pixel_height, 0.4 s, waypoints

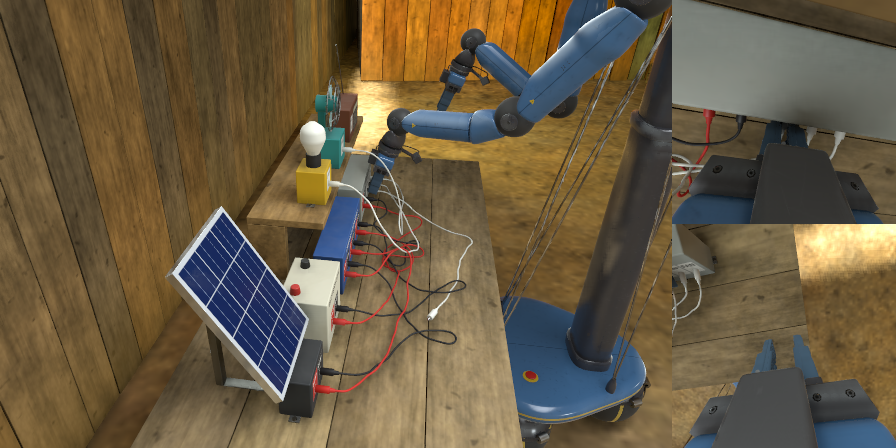R 346 557 1675, -32 94 5, 16 0 99, 28. L 110 720 1412, -30 95 5, 16 0 99, 12. Base. Camera 769, 0 51 86, 100 1 0

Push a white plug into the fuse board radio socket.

R441106212 L373187050500500500518 B500500500
